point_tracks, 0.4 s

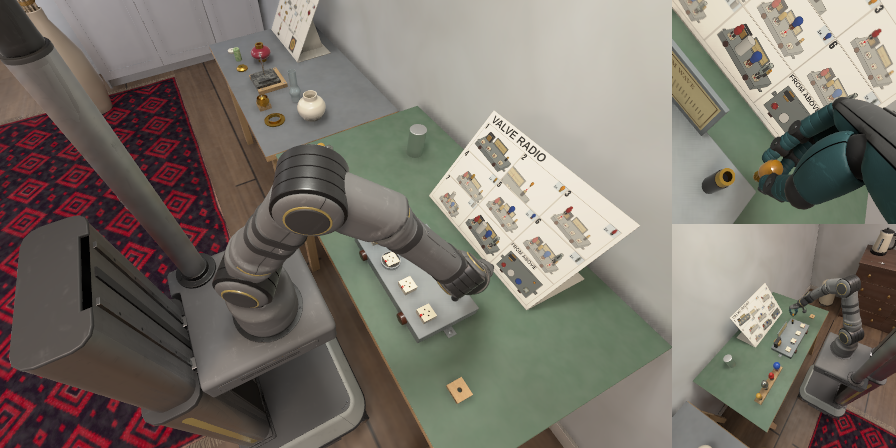R 297 135 760, 6 59 81, 83 -48 29, 7, tips 12 28 104, 21 48 106, 5 47 105. Base. Camera 835, -5 -59 -81
0: (485.0, 256.1, 0.663)
1: (464.6, 287.0, 0.756)
2: (473.3, 280.7, 0.763)
3: (0.012, 0.028, 0.104)
4: (0.021, 0.048, 0.106)
5: (0.005, 0.047, 0.105)
base: (0.000, 0.000, 0.000)

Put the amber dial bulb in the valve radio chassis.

0: (478.8, 260.3, 0.682)
1: (458.9, 287.6, 0.778)
2: (465.3, 282.9, 0.784)
3: (0.015, 0.041, 0.101)
4: (0.019, 0.039, 0.103)
5: (0.005, 0.042, 0.103)
